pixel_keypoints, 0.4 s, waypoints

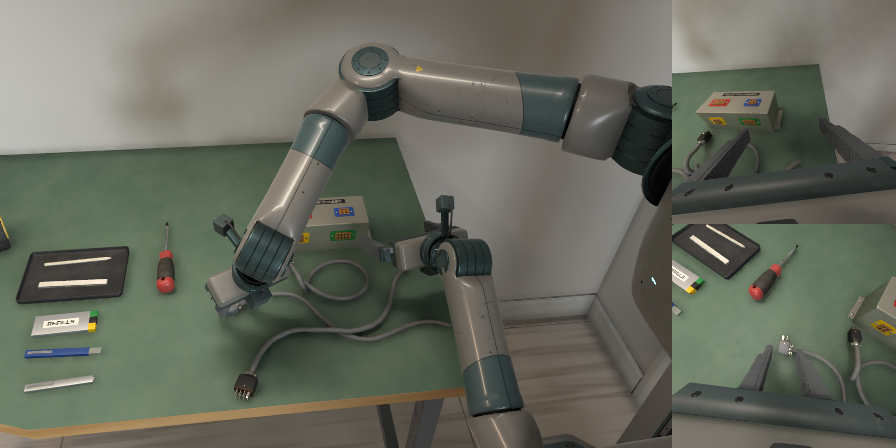R -183 143 1098, -31 39 87, 81 -36 45, 43. L 120 21 1191, -31 -15 94, 94 -20 28, 128. Camera 886, 4 -74 -67

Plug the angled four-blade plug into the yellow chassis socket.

R409589505387626509408612500 L587532499
